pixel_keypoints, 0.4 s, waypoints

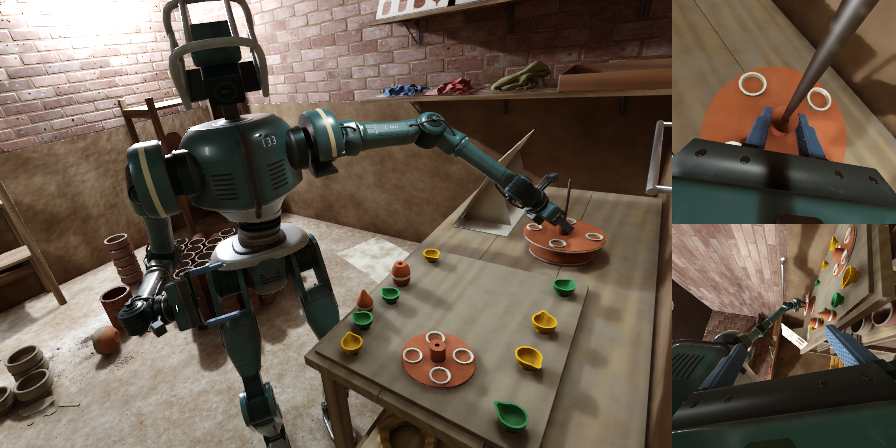R -254 154 856, 95 -29 7, 28 95 11, 110. L 677 4 1101, 81 49 33, 11 42 -90, 34. Base. Camera 655, -13 -89 -43

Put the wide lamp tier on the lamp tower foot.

R339622500 L700473503729507508720499497 B500500500
